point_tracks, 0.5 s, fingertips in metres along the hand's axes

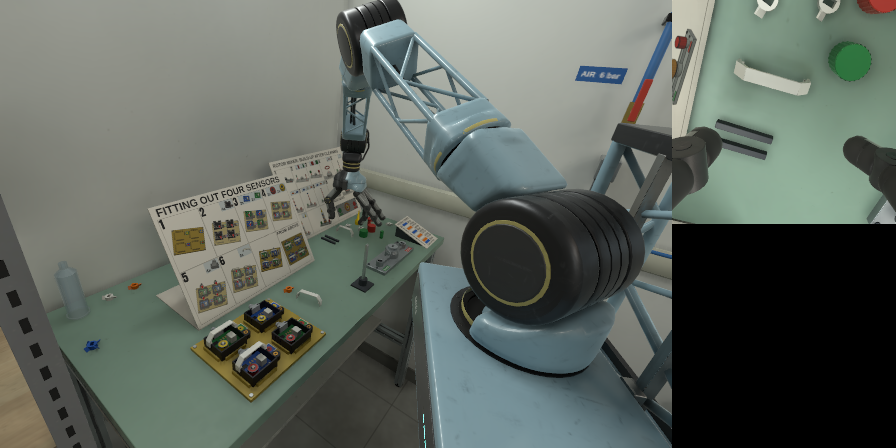R 39 -27 1207, -7 91 41, 94 19 -27, 88, tips 0 -57 176, 30 125 157, 0 54 178, -30 125 157. Base. Camera 584, 8 -90 -43
0: (348.6, 184.2, 1.158)
1: (331.9, 212.9, 1.221)
2: (360.0, 218.5, 1.192)
3 thumb: (0.000, -0.057, 0.176)
4 index: (0.030, 0.125, 0.157)
5 middle: (0.000, 0.054, 0.178)
6 ring: (-0.030, 0.125, 0.157)
base: (0.000, 0.000, 0.000)

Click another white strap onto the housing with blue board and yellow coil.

0: (349.0, 190.6, 1.204)
1: (334.3, 216.7, 1.278)
2: (358.7, 224.5, 1.228)
3 thumb: (0.000, -0.058, 0.176)
4 index: (0.030, 0.124, 0.157)
6 ring: (-0.030, 0.124, 0.157)
